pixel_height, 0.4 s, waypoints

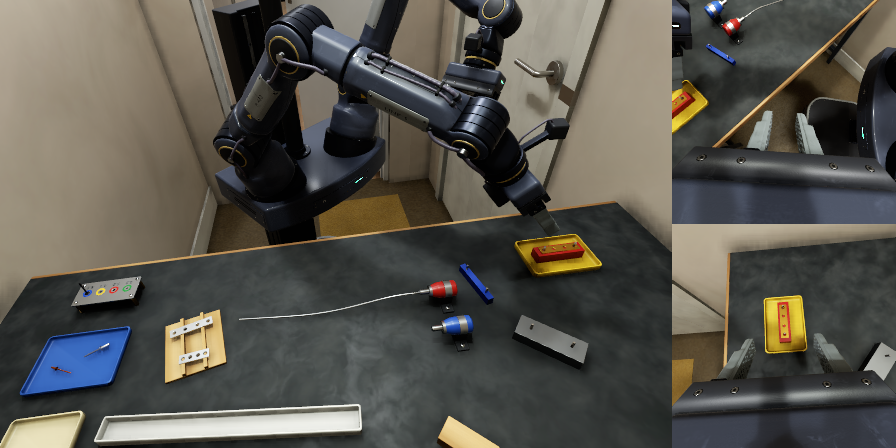R 317 449 513, 61 79 5, 10 -1 -99, 75. L 215 388 728, -40 82 -42, -73 -1 68, 30. Base. Camera 578, -6 66 75, 100 8 0

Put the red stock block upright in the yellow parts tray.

done
